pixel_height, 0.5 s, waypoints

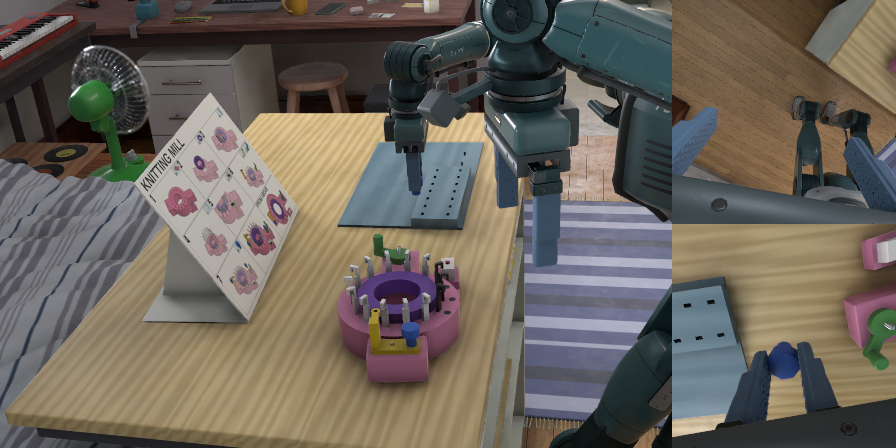R 71 665 1420, 0 100 0, -15 0 -99, 24. L 138 412 766, 0 100 0, -11 0 99, 110. Base. Camera 800, -5 46 89, 100 10 0

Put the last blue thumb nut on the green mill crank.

R399214125500465500494 L524221388500500500500 B500500500
